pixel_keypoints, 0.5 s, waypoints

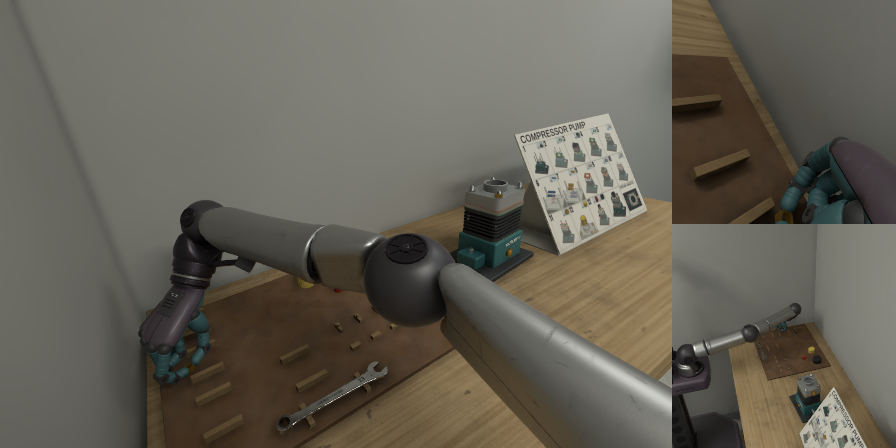R -232 234 518, 9 92 39, -45 39 -81, 2, tips 18 34 106, 18 58 108, 7 44 67, -9 40 60, -21 39 54. Base. Camera 417, -9 -91 -40

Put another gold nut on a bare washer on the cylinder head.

R332623498359709494349722502t500506497i501494497m500501495r499503496l499502496 B500500500
